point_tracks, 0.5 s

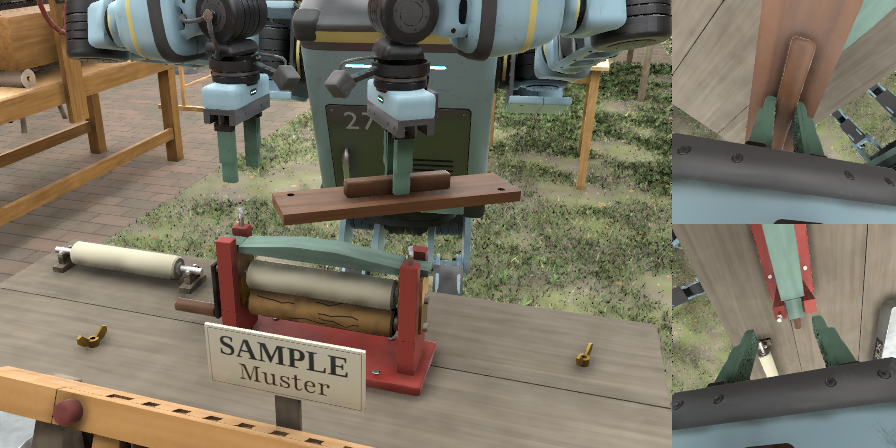R -133 -82 959, 1 92 39, -32 37 -87, 62. L 78 -55 863, 1 92 40, -27 -38 88, 20. Base. Camera 581, -1 -92 -39
0: (235.4, 79.7, 0.912)
1: (253.3, 156.5, 0.995)
2: (227.7, 173.9, 0.923)
10: (399.0, 85.8, 0.816)
11: (390.7, 175.0, 0.881)
12: (401.7, 185.0, 0.846)
base: (0.000, 0.000, 0.000)

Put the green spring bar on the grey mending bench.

0: (312.6, 100.6, 0.871)
1: (324.8, 178.9, 0.953)
2: (303.9, 198.8, 0.882)
10: (496.8, 159.6, 0.799)
11: (481.8, 248.9, 0.853)
12: (495.7, 253.7, 0.840)
